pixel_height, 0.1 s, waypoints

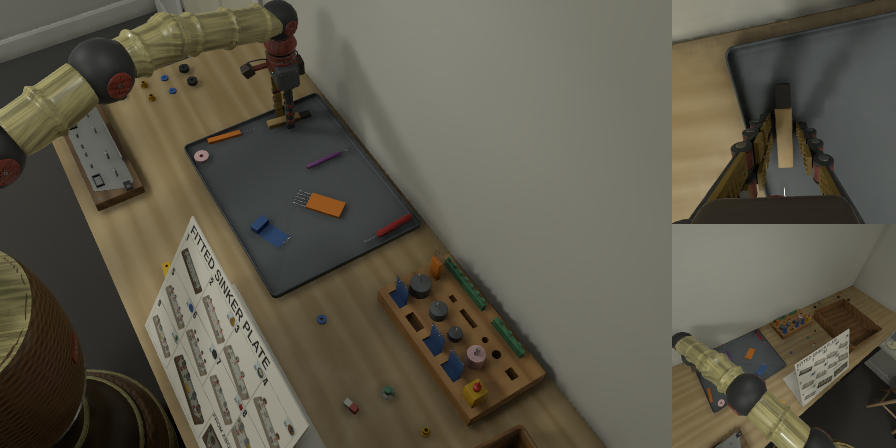R -127 1172 1163, 0 100 0, 37 0 -93, 31. Base. Camera 1196, -1 81 58, 100 1 0

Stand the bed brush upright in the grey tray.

R286115024500500500490 B500501500
